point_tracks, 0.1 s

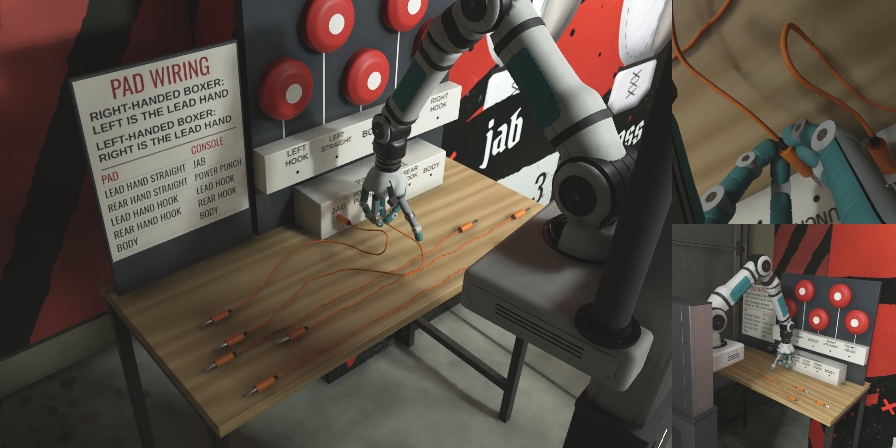R 113 -12 1593, -4 81 59, -65 -47 60, 87, tips 0 -119 127, 11 -4 146, 13 13 146, -13 12 146, -12 -4 147. Base. Camera 942, 1 -83 -56
0: (385.6, 176.1, 1.523)
1: (397.1, 228.5, 1.561)
2: (366.6, 208.1, 1.625)
3: (0.000, -0.119, 0.127)
4: (0.011, -0.004, 0.146)
5: (0.013, 0.013, 0.146)
6: (-0.013, 0.012, 0.146)
7: (-0.012, -0.004, 0.147)
base: (0.000, 0.000, 0.000)

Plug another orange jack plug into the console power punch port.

0: (386.3, 175.7, 1.526)
1: (395.5, 226.6, 1.569)
2: (369.5, 209.0, 1.624)
4: (0.011, -0.004, 0.147)
5: (-0.002, 0.010, 0.141)
6: (0.002, 0.011, 0.141)
7: (-0.012, -0.004, 0.146)
